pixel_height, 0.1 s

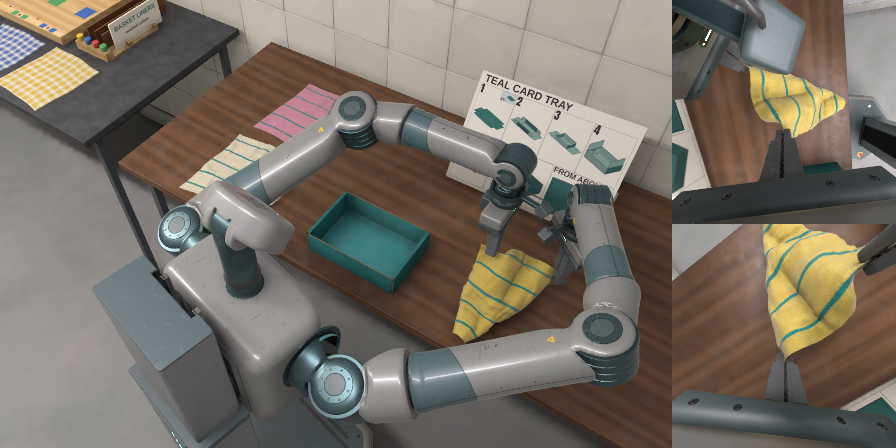R 463 1182 813, 0 100 0, -22 0 98, 2. L 308 1112 846, 0 100 0, -58 -1 -81, 2. Base. Camera 1257, -3 77 64, 100 4 0

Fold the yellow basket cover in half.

R562277093500520500503 L491248145500500500503 B500500500
